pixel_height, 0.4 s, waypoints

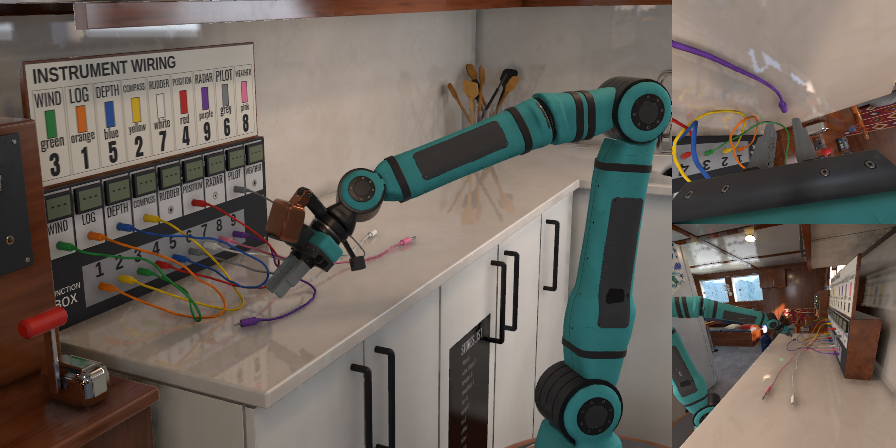R -114 481 1428, -67 64 -38, 49 0 -87, 23. Camera 541, -1 25 97, 100 2 0

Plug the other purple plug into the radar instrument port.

R253313021500501499500
